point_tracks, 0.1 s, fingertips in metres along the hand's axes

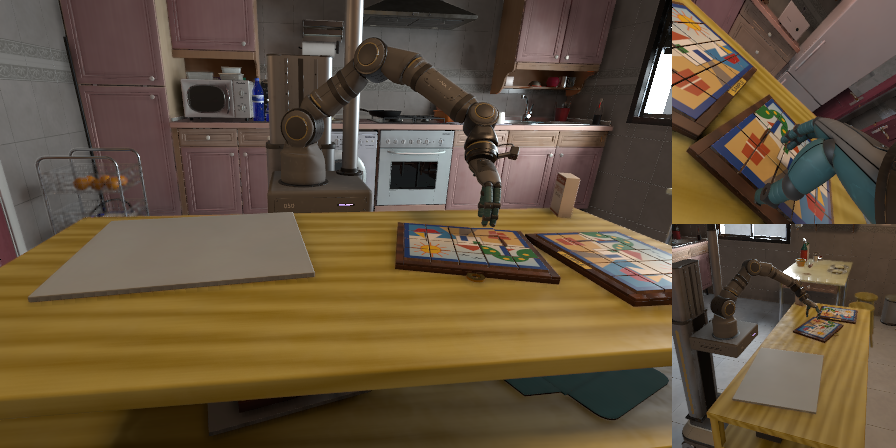R 302 -16 729, -4 97 24, -18 23 -96, 66, tips 12 0 105, 18 80 106, 4 79 106. Base. Camera 1095, 2 -94 -33
0: (492.8, 154.8, 0.700)
1: (480.0, 210.7, 0.770)
2: (489.3, 219.8, 0.688)
3 thumb: (0.012, 0.000, 0.105)
4 index: (0.018, 0.080, 0.106)
5 middle: (0.004, 0.079, 0.106)
base: (0.000, 0.000, 0.000)

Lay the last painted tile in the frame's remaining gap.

0: (486.6, 131.8, 0.675)
1: (472.7, 188.5, 0.761)
2: (482.3, 200.5, 0.667)
3 thumb: (0.012, -0.010, 0.104)
4 index: (0.018, 0.089, 0.105)
5 middle: (0.004, 0.090, 0.106)
